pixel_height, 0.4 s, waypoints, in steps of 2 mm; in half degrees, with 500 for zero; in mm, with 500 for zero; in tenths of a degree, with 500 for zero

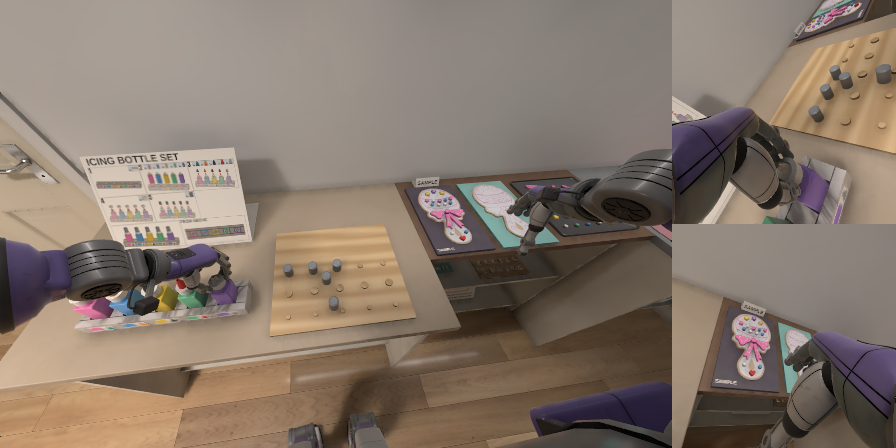R 394 368 313, 0 100 0, 34 0 94, 96, tips 15 -12 123, 21 106 124, 4 106 125, -13 107 122. L -284 485 250, -1 100 0, -51 0 -86, 26, tips 15 -26 124, 24 -67 125, 6 -67 125, -10 -44 55. Base. Camera 1430, 0 75 66, 100 0 0

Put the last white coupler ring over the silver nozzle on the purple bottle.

R518227531500500500500t500500500 L215280472500545500486t501482495i499509498m500509497r500500500 B500500500
